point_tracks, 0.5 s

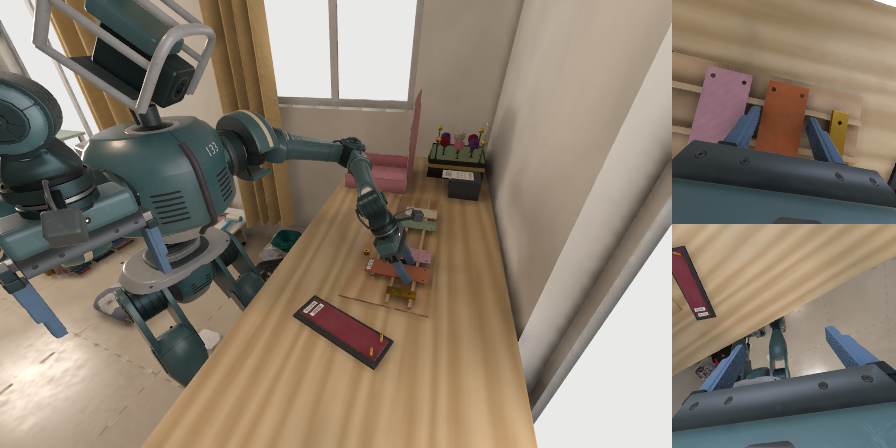R -270 82 365, 3 84 54, -57 46 -68, 110. L 191 120 792, 50 81 32, -33 52 -79, 65. Base. Camera 563, -3 -84 -54
0: (62.6, 204.1, 0.301)
1: (164.6, 261.0, 0.410)
2: (48.6, 327.1, 0.321)
10: (387.0, 232.2, 0.754)
11: (404.7, 278.9, 0.759)
12: (409.3, 258.4, 0.826)
base: (0.000, 0.000, 0.000)

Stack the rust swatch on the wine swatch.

0: (62.5, 204.1, 0.301)
1: (164.5, 261.1, 0.410)
2: (48.5, 327.1, 0.321)
10: (387.0, 232.1, 0.755)
11: (405.1, 277.1, 0.764)
12: (409.0, 259.6, 0.822)
